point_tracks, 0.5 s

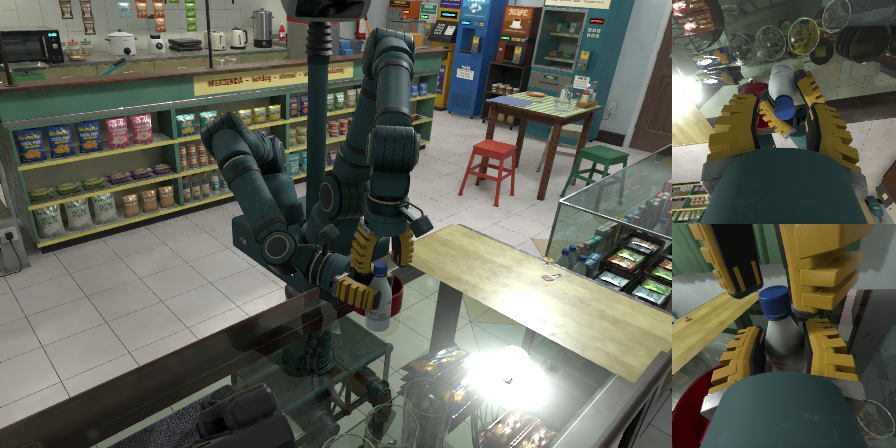R 75 115 868, 89 31 -34, -44 38 -81, 40. L 77 63 843, -5 90 44, -92 13 -37, 51. Camera 575, 4 -90 -44
0: (317.5, 265.9, 0.909)
1: (384.2, 280.9, 0.892)
2: (371.4, 297.6, 0.844)
10: (387.0, 194.8, 0.790)
11: (361.6, 263.8, 0.830)
12: (398.7, 257.1, 0.856)

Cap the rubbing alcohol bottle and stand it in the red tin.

0: (317.5, 249.6, 0.908)
1: (383.7, 264.2, 0.891)
2: (374.0, 277.6, 0.850)
10: (408.4, 155.7, 0.820)
11: (391.9, 230.5, 0.824)
12: (427.5, 224.1, 0.861)
